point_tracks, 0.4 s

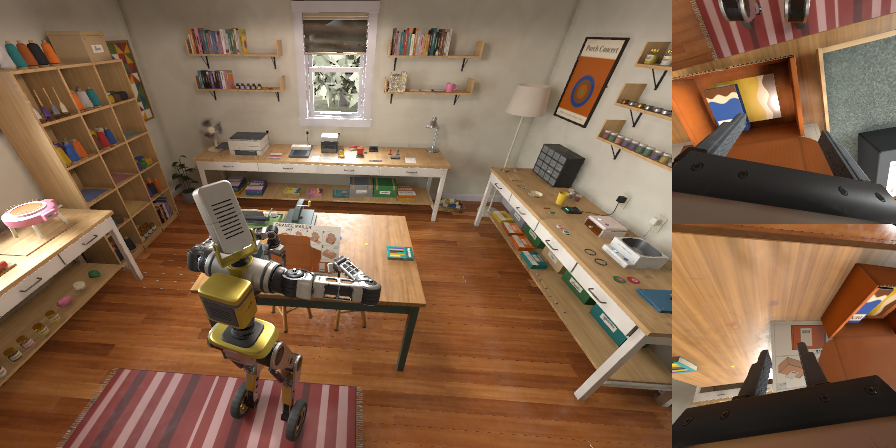R -1 256 1548, -14 31 94, -98 12 -18, 38. L -341 216 1616, 0 83 56, -86 -28 42, 101. Base. Camera 1234, 0 -83 -56
0: (337.9, 265.6, 1.435)
1: (339.8, 268.5, 1.553)
2: (329.6, 270.1, 1.543)
10: (273.2, 244.1, 1.549)
11: (267.8, 256.9, 1.642)
12: (284.1, 263.9, 1.591)
base: (0.000, 0.000, 0.000)

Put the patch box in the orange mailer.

10: (257.9, 238.1, 1.574)
11: (255.2, 249.9, 1.675)
12: (267.2, 259.1, 1.607)
